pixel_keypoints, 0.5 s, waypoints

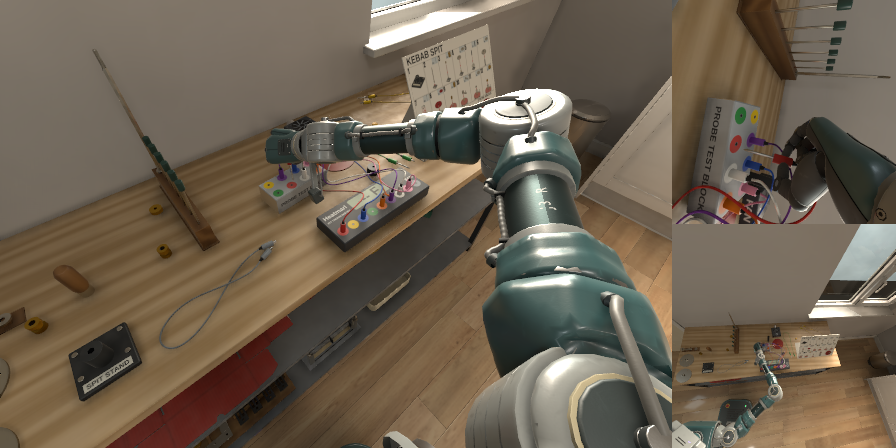R -120 -170 776, 3 -15 99, -100 -2 2, 1, tips 17 34 106, 19 56 108, 6 45 63, -10 43 56, -22 41 51. Base. Camera 599, 0 -65 -76

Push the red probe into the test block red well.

R441400508454404507449404507t502514492i502487492m500500500r500500500l501499500 B500500500
